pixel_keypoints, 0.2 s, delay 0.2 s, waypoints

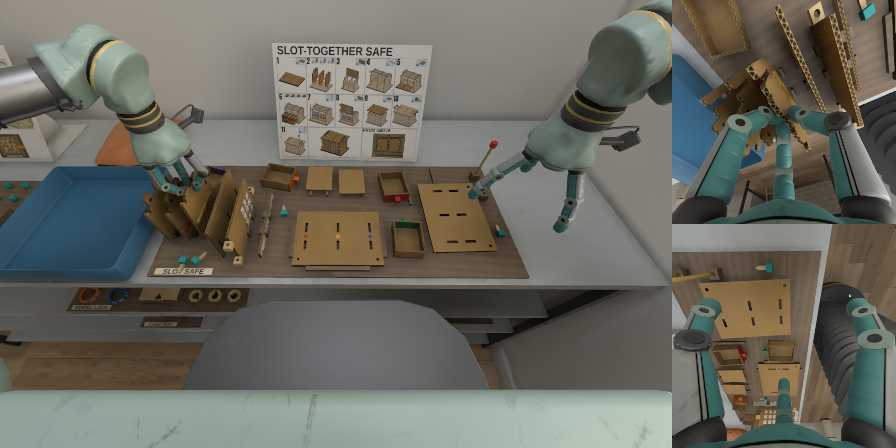R 335 -56 481, 0 58 82, -51 70 -50, 142, tips 0 -82 147, 71 41 147, -71 41 147. L -310 -80 558, 1 57 82, 100 0 -1, 2, tips 0 13 146, 6 -4 145, -6 -4 145. Base. Head 0 54. Camera 558, 0 -58 -82

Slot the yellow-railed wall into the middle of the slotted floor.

R729370502689413501674499502 L303313368346404392338404392t500489494i487509491m512509492 B500500500
